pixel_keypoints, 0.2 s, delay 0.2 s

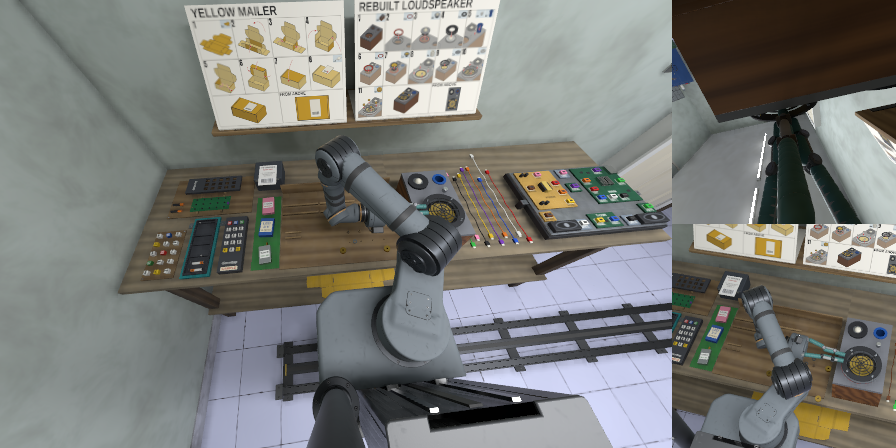R 299 -45 773, 100 -3 8, -9 -47 88, 14. Base. Camera 1613, 0 -53 -85

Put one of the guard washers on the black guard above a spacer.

R542478482579479485575473485 B500500500
